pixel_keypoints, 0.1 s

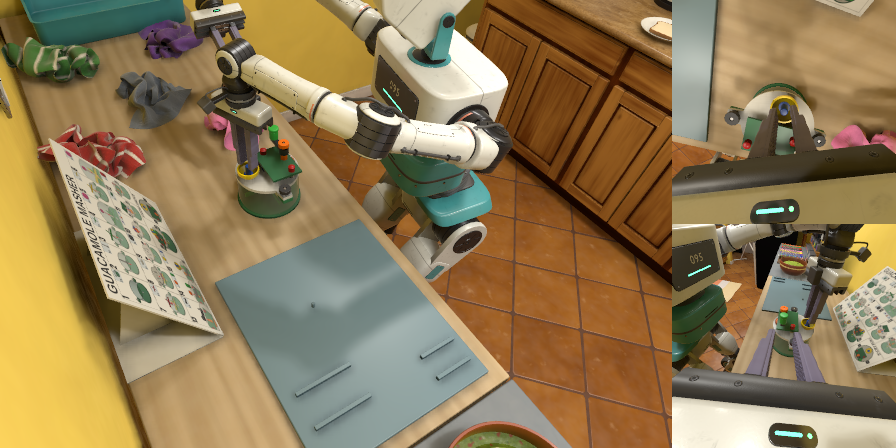R -233 -387 1188, 45 88 -17, -85 36 -38, 30. L -205 -146 1115, -6 66 75, -83 -45 33, 22. Base. Camera 893, 6 -66 -75

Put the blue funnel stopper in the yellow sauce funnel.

R385206500414261500396268500 L405315468396372477424394464 B500500500
